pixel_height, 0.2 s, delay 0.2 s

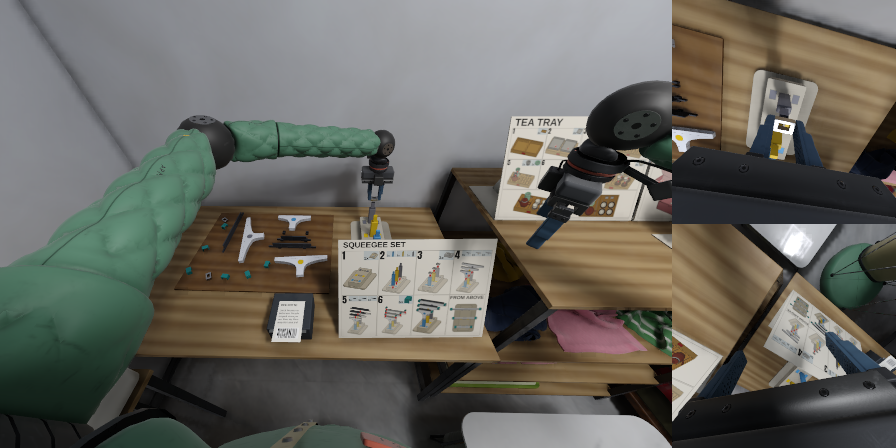R 416 316 333, -1 100 0, -66 0 -75, 110. L 146 517 711, 0 100 -1, 100 0 -2, 27. Base. Camera 699, 0 68 73, 100 1 0

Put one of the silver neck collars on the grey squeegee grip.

R540224383 L373196177501500500474 B500500500
